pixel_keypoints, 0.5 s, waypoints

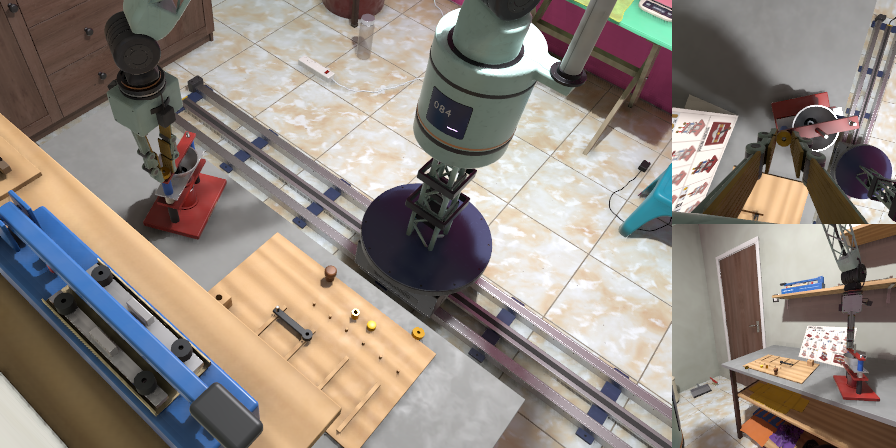R -395 -130 1357, -7 59 80, 56 -64 52, 27. Camera 1262, 7 -59 -80

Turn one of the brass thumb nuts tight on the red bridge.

R319357501319414508336413494
